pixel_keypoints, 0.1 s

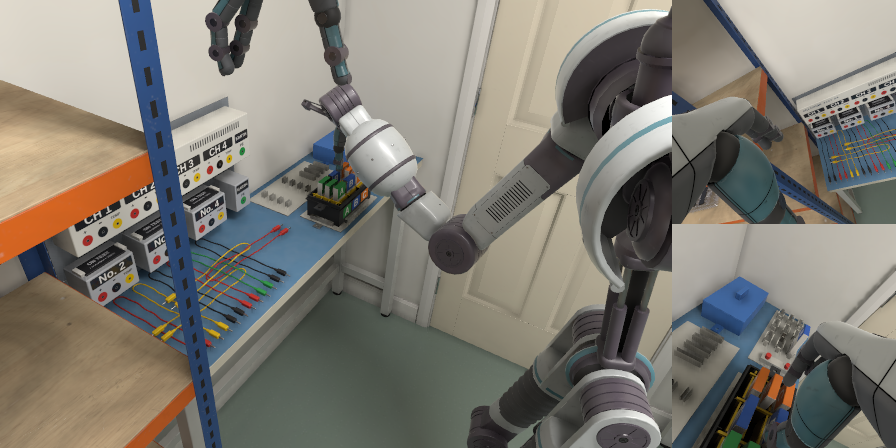R 31 -186 1452, -11 78 61, 53 -48 70, 33, tips 22 21 153, 22 95 154, 9 54 92. L -62 -197 617, -4 81 58, 96 19 -20, 119, tips 21 14 152, 30 -130 154, 6 -130 154. Base. Camera 1651, 4 -81 -58

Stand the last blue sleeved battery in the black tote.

R527339527516399525526388528t500500500i500500500m500501501 L447117501503270501397249500t500500500m500500500 B500500500
